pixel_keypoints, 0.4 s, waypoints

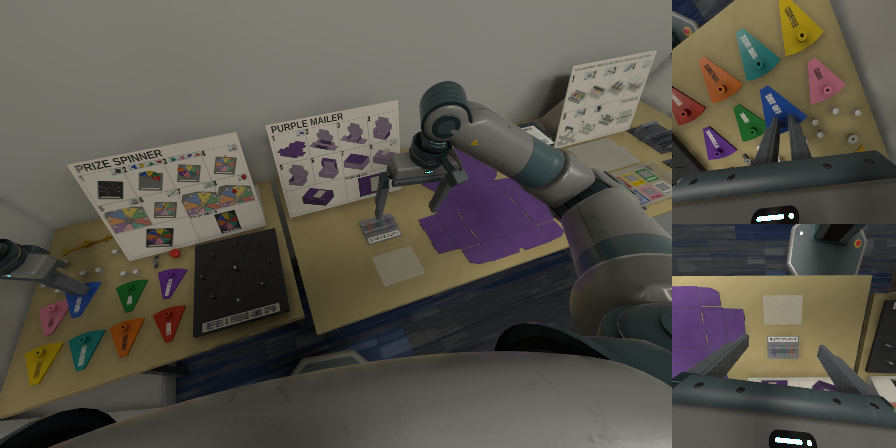R 171 -34 620, 0 56 83, -99 14 -9, 128. L -671 169 660, 0 55 83, -100 -6 3, 16. Base. Camera 1516, 0 -55 -83

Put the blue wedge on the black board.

R582425501 L265529525296564518304560524 B500500500
